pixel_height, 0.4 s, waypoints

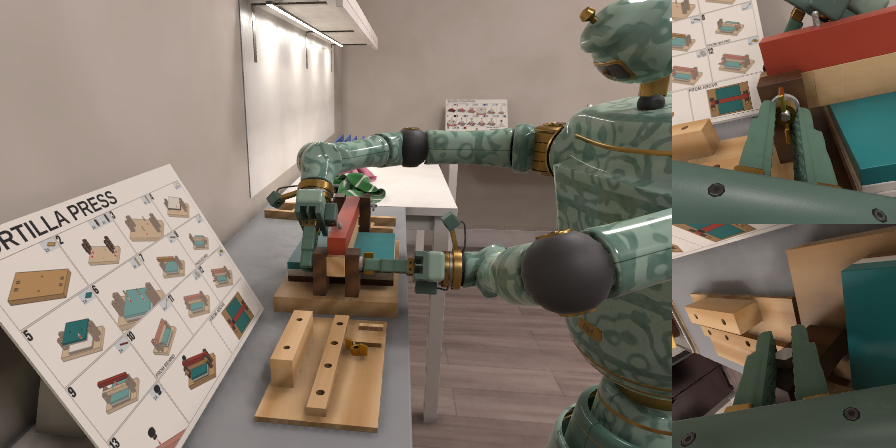R -53 311 797, -9 77 -64, 10 64 76, 14. L 60 311 783, -99 0 13, 12 44 89, 15. Base. Camera 397, 0 29 96, 100 1 0

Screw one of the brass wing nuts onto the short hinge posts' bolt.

R307262086500500500487 L371265085391500515485 B500500500
